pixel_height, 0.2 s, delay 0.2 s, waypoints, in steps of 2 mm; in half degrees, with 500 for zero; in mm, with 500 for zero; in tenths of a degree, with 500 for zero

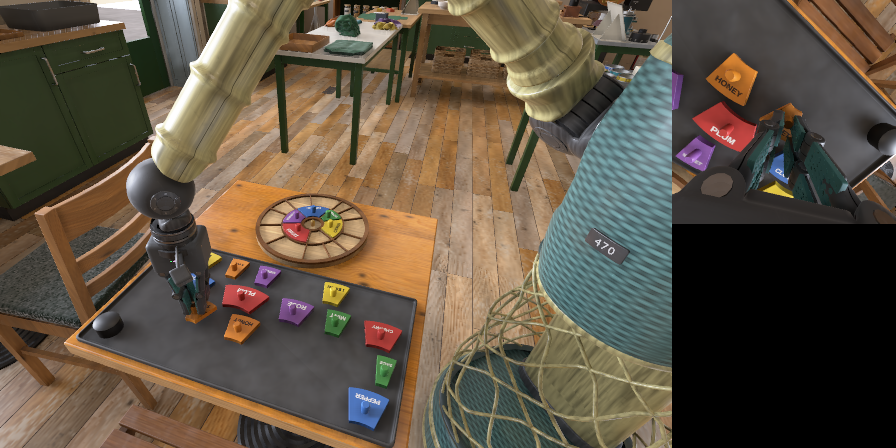R -240 498 424, -1 100 0, -100 -1 -8, 12. Base. Camera 1299, 2 61 80, 100 -3 0

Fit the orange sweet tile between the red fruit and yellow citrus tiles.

R224262422501405500488 B500500500
